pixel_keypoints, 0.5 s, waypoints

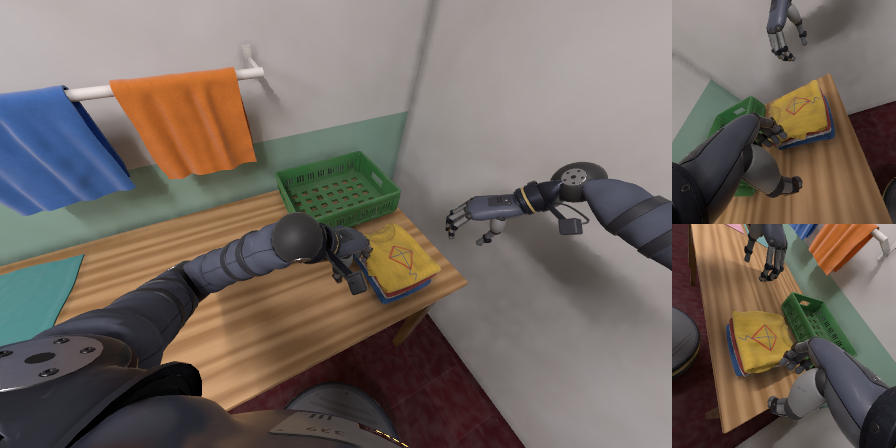R 330 34 567, -4 67 75, -94 -29 21, 51, tips 15 14 124, 21 80 125, 4 80 125, -13 80 122, -28 83 109. L 35 98 511, 2 65 76, -71 54 -44, 62, tips 15 -8 124, 21 -85 125, 3 -85 125, -13 -86 121, -28 -88 109. Base. Head 14 48. Camera 628, 0 -67 -74

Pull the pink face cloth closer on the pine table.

R655466500645526498612511501t500500500i500500500m500500500r500500500l500500500 L516514500500582497527546503t500500500i500500500m500500500r500500500l500500500 B429499510 E499500
